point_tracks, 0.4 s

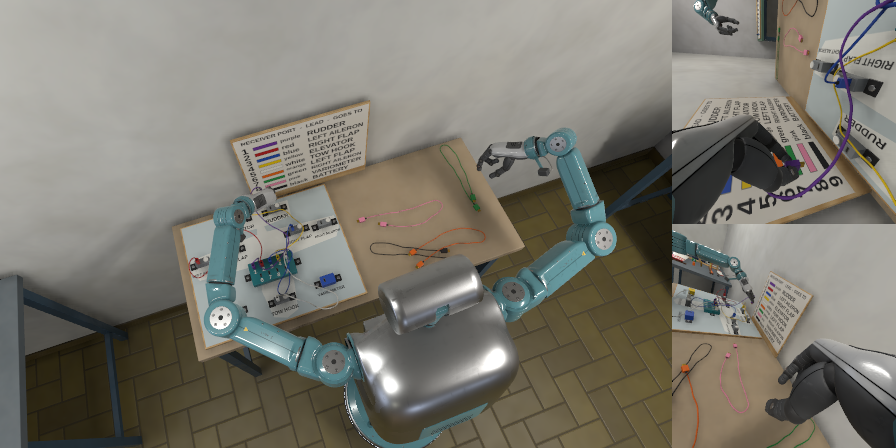R 463 -163 1302, -26 53 80, -85 -52 7, 15, tips 15 25 125, 15 68 126, 7 43 74. L -240 -100 1385, -22 -30 93, -92 37 -10, 0, tips 16 -37 124, 16 -58 126, 7 -45 63. Base. Camera 1356, -2 -43 -90
0: (508.5, 143.2, 1.205)
1: (490.5, 172.9, 1.301)
2: (480.5, 167.1, 1.303)
3: (0.015, 0.025, 0.125)
4: (0.015, 0.068, 0.126)
5: (0.007, 0.043, 0.074)
10: (264.1, 201.5, 1.273)
11: (258.7, 193.5, 1.383)
12: (264.5, 191.3, 1.386)
13: (0.016, -0.037, 0.124)
14: (0.016, -0.058, 0.126)
15: (0.007, -0.045, 0.063)
base: (0.000, 0.000, 0.000)

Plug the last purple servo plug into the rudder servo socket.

0: (509.7, 143.5, 1.205)
1: (491.4, 173.1, 1.300)
2: (481.5, 167.3, 1.303)
3: (0.015, 0.025, 0.124)
4: (0.015, 0.067, 0.125)
10: (264.9, 201.5, 1.271)
11: (259.3, 193.4, 1.381)
12: (265.2, 191.2, 1.384)
13: (0.016, -0.047, 0.121)
14: (0.017, -0.048, 0.122)
15: (0.007, -0.045, 0.064)
base: (-0.002, -0.002, 0.000)
